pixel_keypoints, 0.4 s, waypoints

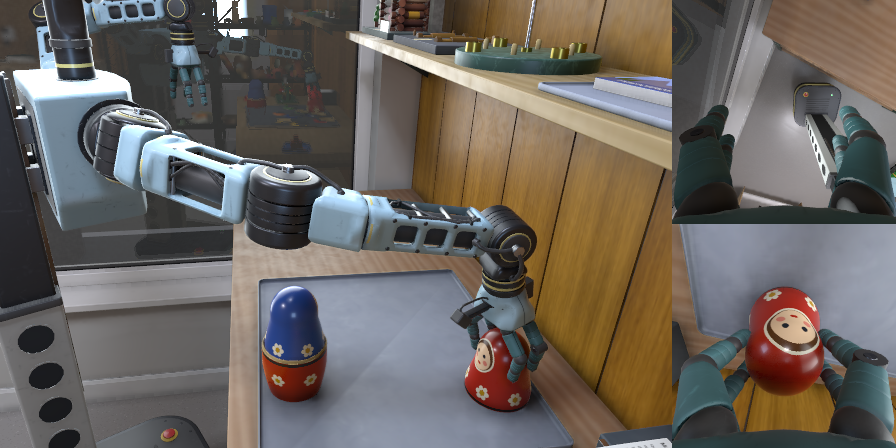R 267 205 792, 16 86 49, -44 -38 81, 66, tips 19 -40 131, 19 42 131, -19 42 132, -19 -41 131. L -395 -340 1331, -2 91 41, 58 35 -74, 112, tips 19 66 131, 19 -66 131, -19 -66 131, -19 66 131. Base. Camera 588, 2 -91 -41

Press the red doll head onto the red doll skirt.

R650566476667679487635641472t499513499i500478497m500478497r500521497 L348240500 B500500500
